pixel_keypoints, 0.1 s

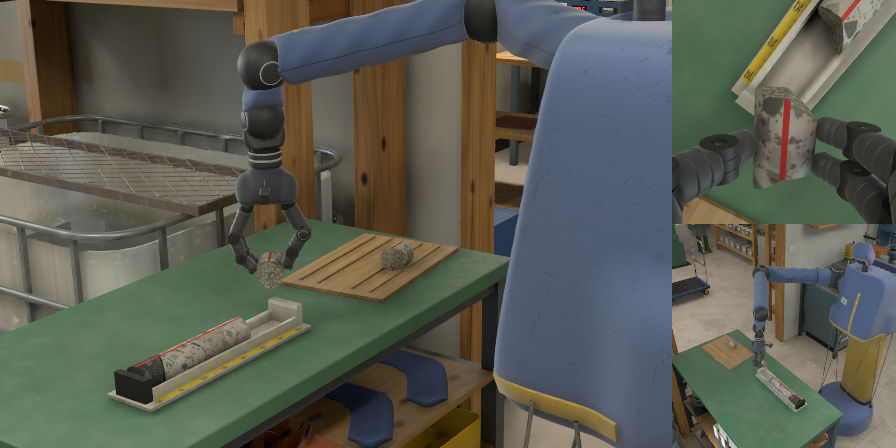R -120 65 2052, 3 95 30, -100 2 4, 41, tips 0 -32 176, 15 32 178, -15 32 178. Base. Camera 1644, -3 -96 -29

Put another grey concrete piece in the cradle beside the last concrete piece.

R425466487439562483416559490t500523492i500481494m500481494 B500500500
